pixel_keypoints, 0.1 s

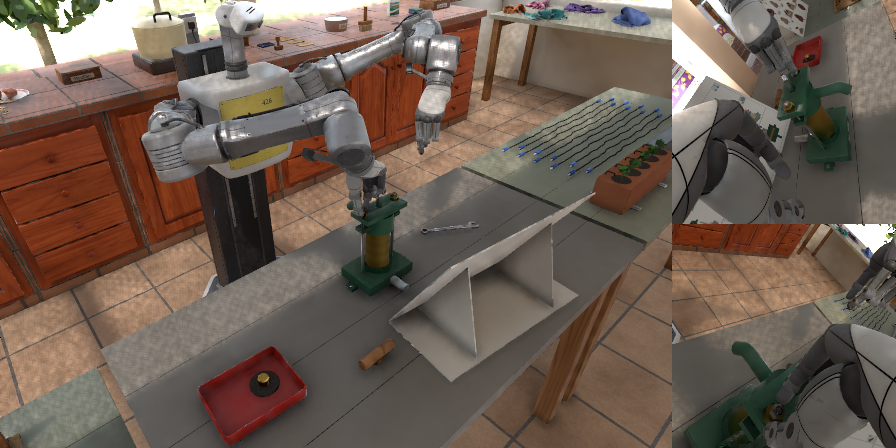R 61 -38 1004, 4 83 56, 44 -52 73, 10, tips 15 32 135, 17 70 135, 7 47 80, -11 43 71. L 223 -201 1156, 3 82 57, 34 -54 77, 12, tips 15 -31 134, 16 -70 135, 7 -47 80, -11 -43 71. Base. Camera 765, -3 -82 -57

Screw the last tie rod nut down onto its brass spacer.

R527400500526477503527468500t500500500i500500500m500500500r500500500 L589313500586377503584386498t500500500i500501500m500500499r500500500 B500500500
